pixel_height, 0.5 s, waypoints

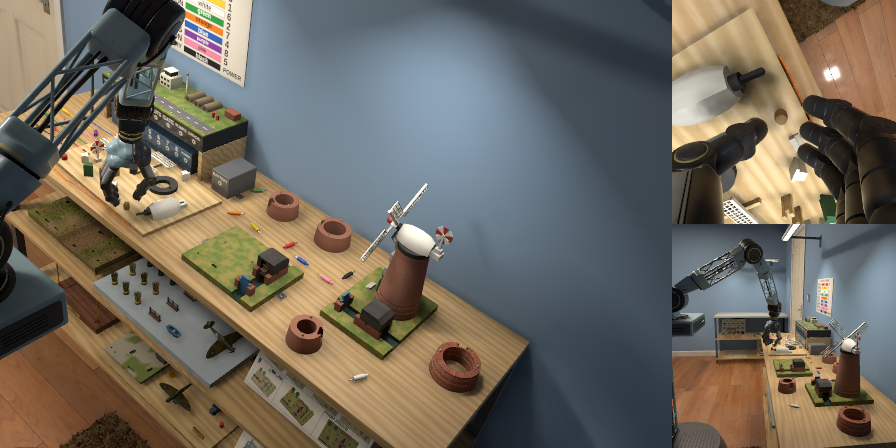R -405 1038 1432, -7 100 -2, -94 -7 -32, 34, tips 0 -30 176, 30 28 178, 0 27 178, -30 28 178. Base. Camera 1106, 11 58 80, 98 -18 0

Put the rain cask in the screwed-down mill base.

R125201037500500500501t500500500i500500500m500500500r500500500
